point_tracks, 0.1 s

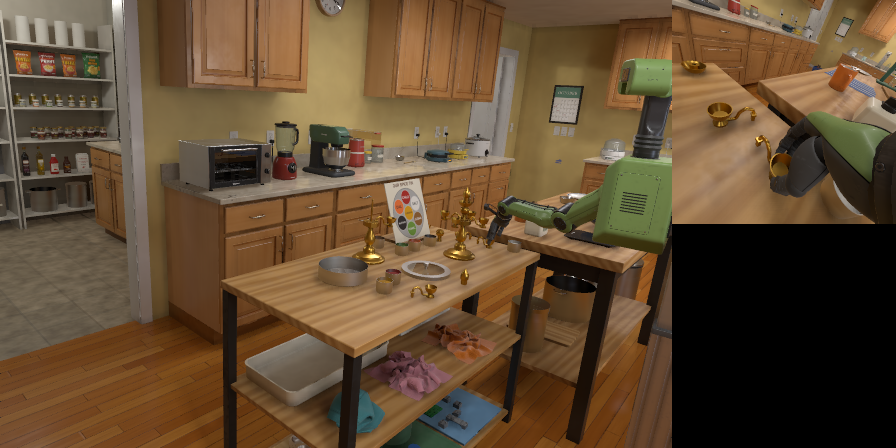R 691 72 2192, -26 91 33, 37 -22 90, 29, tips 15 22 125, 25 65 126, 7 67 125, -10 40 62. Base. Camera 640, 5 -96 -26
0: (498.8, 214.6, 2.153)
1: (488.3, 240.4, 2.170)
2: (489.2, 237.7, 2.215)
3: (0.015, 0.022, 0.125)
4: (0.025, 0.065, 0.126)
5: (0.007, 0.067, 0.125)
6: (-0.010, 0.040, 0.062)
base: (0.000, 0.000, 0.000)

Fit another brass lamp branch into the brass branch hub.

0: (498.7, 214.6, 2.153)
1: (488.4, 239.9, 2.177)
2: (489.1, 238.0, 2.208)
3: (0.016, 0.037, 0.122)
4: (0.023, 0.057, 0.124)
5: (0.006, 0.060, 0.123)
6: (-0.010, 0.040, 0.059)
base: (0.000, 0.000, -0.001)
